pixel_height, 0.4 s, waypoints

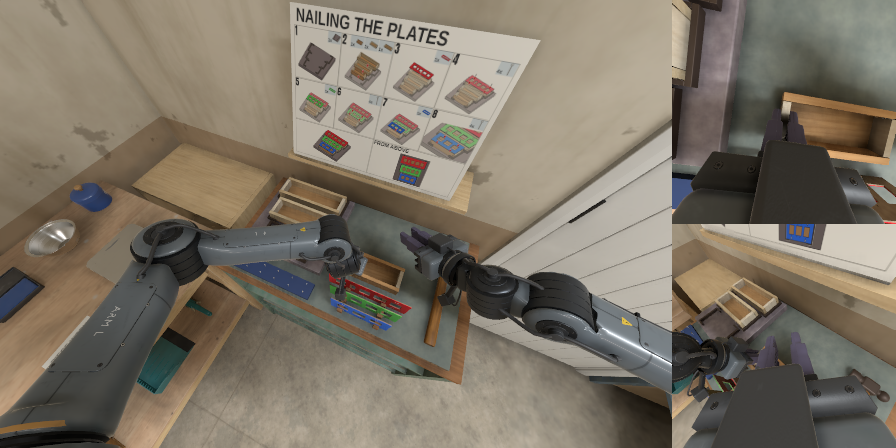R 181 491 272, -37 50 78, 90 0 43, 22. L 51 676 287, 17 91 38, 91 0 -41, 10. Base. Head 8 58. Camera 728, 0 85 53, 100 0 0

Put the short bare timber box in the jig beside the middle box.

L348254095500500500490 B500500500
